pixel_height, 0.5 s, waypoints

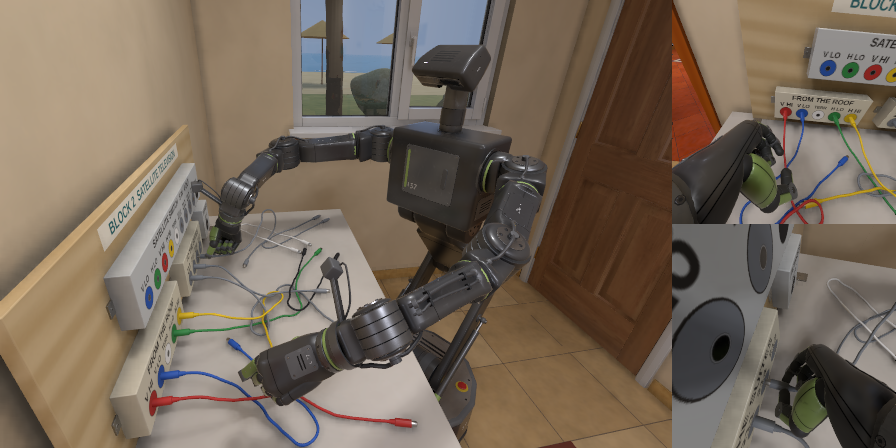R -332 511 778, -40 79 -46, -9 46 88, 0, tips 15 36 106, 18 57 108, 7 45 62, -10 43 55, -22 42 50. L -93 458 392, -34 77 55, 85 0 53, 10, tips 17 -29 106, 17 -65 107, 6 -43 74, -10 -40 66, -21 -39 60. Base. Camera 574, 1 45 89, 100 -3 0

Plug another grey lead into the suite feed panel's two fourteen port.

R203258067500507506501t507531476i507472476m500500500r500500501l500500499 L270363116500499501499t500500500i500500500m500500500r500500500l501500499 B501500500
